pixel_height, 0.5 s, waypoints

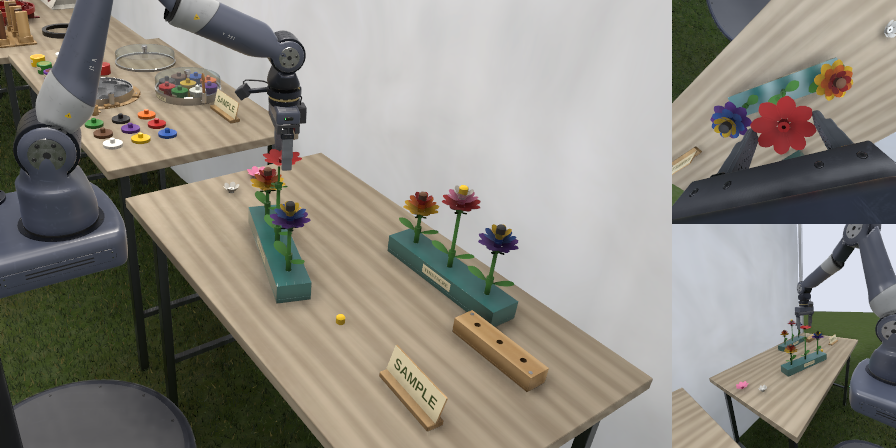R -74 613 1300, 0 100 1, -24 -1 97, 78. Base. Camera 876, 3 51 86, 100 -6 0

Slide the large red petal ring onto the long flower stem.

R278160251500500500498 B500500500
